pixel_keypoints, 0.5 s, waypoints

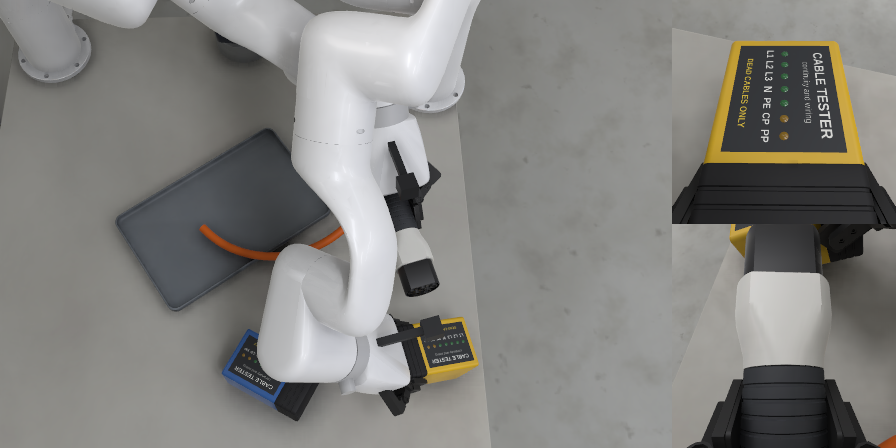R 90 -12 1121, 18 89 43, -96 24 -10, 44. L 94 183 1066, 56 17 81, 26 89 -37, 75. Camera 1134, 0 -39 -92

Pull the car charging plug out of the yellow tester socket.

R548371500578478499542492500 L505703528560749528544664524
